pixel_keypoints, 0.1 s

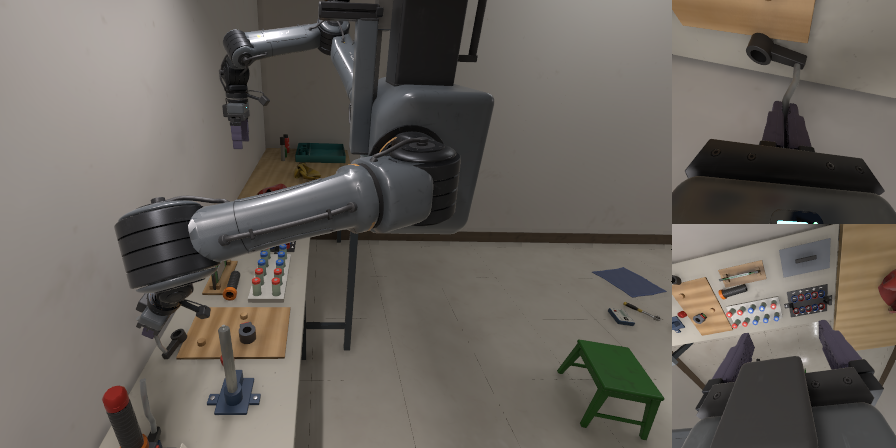R -310 -271 1138, -3 89 45, -3 -45 89, 94. L -444 254 833, -52 65 56, -13 59 -80, 9. Base. Camera 1487, 3 -89 -45

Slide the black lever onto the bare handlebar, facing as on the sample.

R402318500 L327613492313658497318647489 B500500500
